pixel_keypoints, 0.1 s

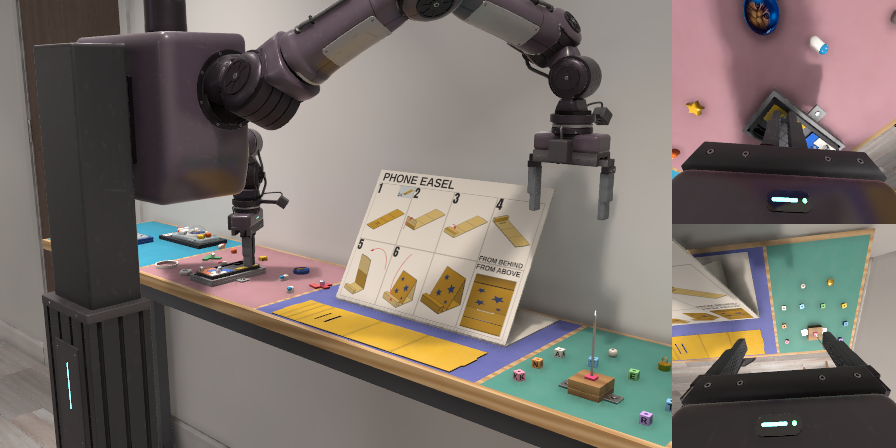R 379 -27 1215, 1 98 20, 71 14 -69, 110. L -209 89 1794, 1 98 20, -18 20 -96, 10. Base. Camera 1285, -1 -98 -20

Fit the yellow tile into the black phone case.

R733364500 L411480500410556496416550504 B500500500
